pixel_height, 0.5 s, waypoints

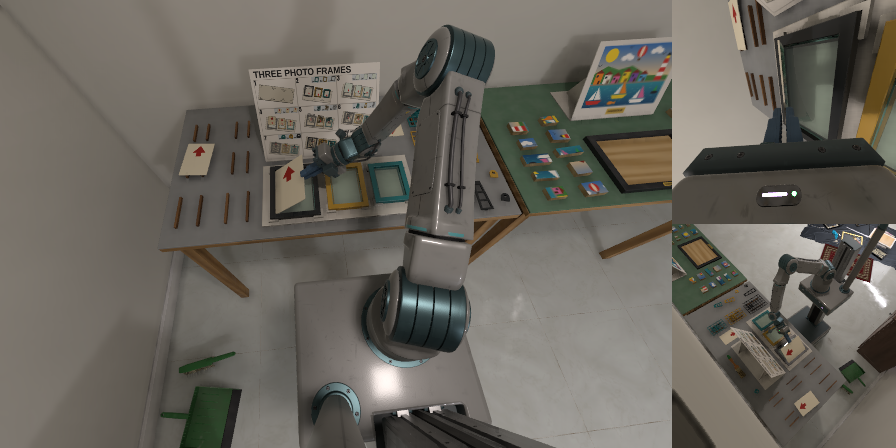R -97 705 554, -82 57 -8, 57 82 6, 6. Base. Head -6 62. Camera 797, 0 88 47, 100 0 0

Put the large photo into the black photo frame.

R305175080500500496504 B499500500 E498499
